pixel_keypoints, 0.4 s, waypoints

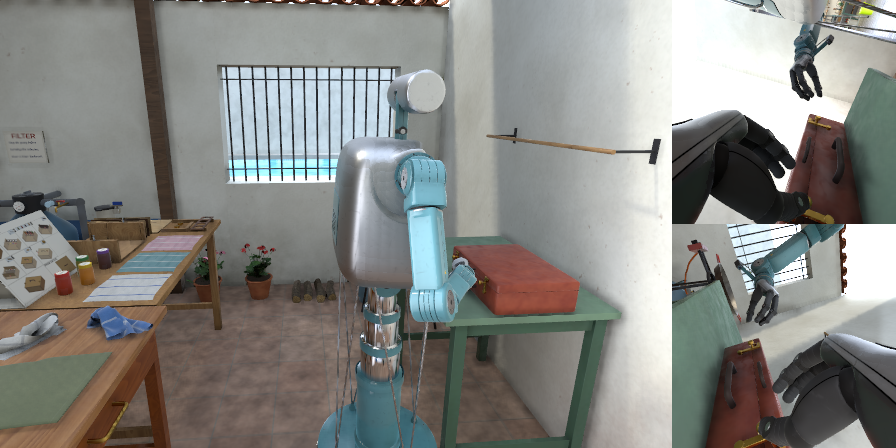R 464 190 1386, 56 50 66, -7 -77 64, 28, tips 15 25 124, 21 68 125, 4 68 126. L 440 105 1685, 63 74 -21, -6 32 95, 28, tips 15 -26 124, 21 -68 126, 4 -69 125. Base. Camera 682, 0 -96 -27

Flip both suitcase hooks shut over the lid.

R614555495628584498624571493t500500500i500500500m500500500 L579502501596535504599530497t500500500i500500500m500501500 B501500500
